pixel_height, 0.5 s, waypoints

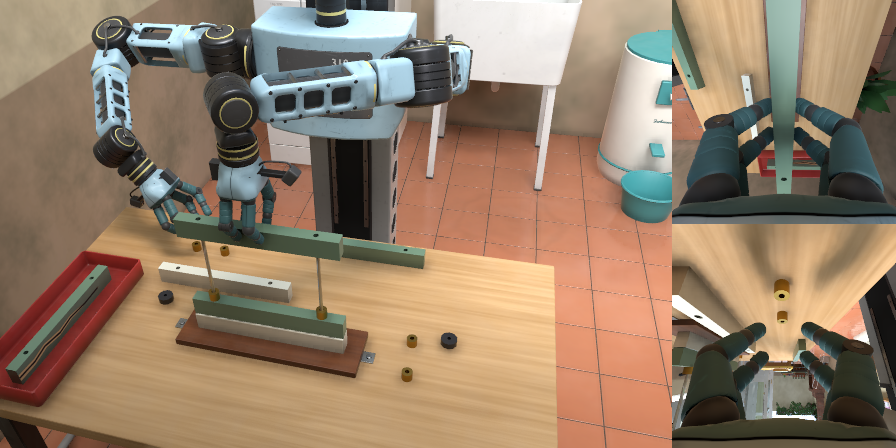R -328 763 1047, 64 74 -18, 27 0 96, 36, tips 18 -26 131, 19 26 131, -19 26 131, -19 -26 131. L -156 583 774, 1 100 1, -28 2 -96, 16, tips 19 16 130, 19 -16 130, -19 -16 130, -19 16 130. Base. Camera 839, -2 60 80, 100 4 0

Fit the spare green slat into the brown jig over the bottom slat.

R195221076500500500501t500501500i500501500m500500500r500500500 L256271166500500500485t500484493i500528485m500528484r500471485 B500500500
